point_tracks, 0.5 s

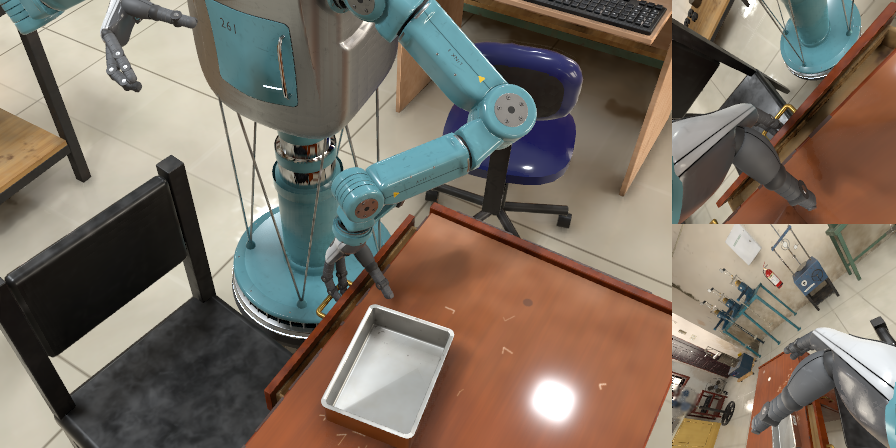R -247 -244 1031, 76 55 -36, -64 74 -22, 96, tips 15 -12 123, 21 106 124, 4 106 125. L 49 122 1310, 39 87 30, 68 -5 -73, 96, tips 15 12 123, 21 -106 124, 4 -106 125. Camera 1110, -3 -69 -72
0: (104.1, 11.2, 1.074)
1: (187.4, 21.1, 1.043)
2: (130.3, 78.0, 1.018)
3: (0.015, -0.012, 0.123)
4: (0.021, 0.106, 0.124)
5: (0.004, 0.106, 0.125)
10: (335.9, 232.9, 1.274)
11: (386.1, 291.7, 1.268)
12: (340.0, 290.7, 1.353)
13: (0.015, 0.012, 0.123)
14: (0.021, -0.106, 0.124)
15: (0.004, -0.106, 0.125)

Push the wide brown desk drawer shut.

0: (104.4, 11.2, 1.074)
1: (187.6, 21.2, 1.043)
2: (130.5, 78.0, 1.018)
10: (356.8, 243.1, 1.257)
11: (408.8, 302.0, 1.249)
12: (361.1, 301.3, 1.334)
14: (0.022, -0.103, 0.125)
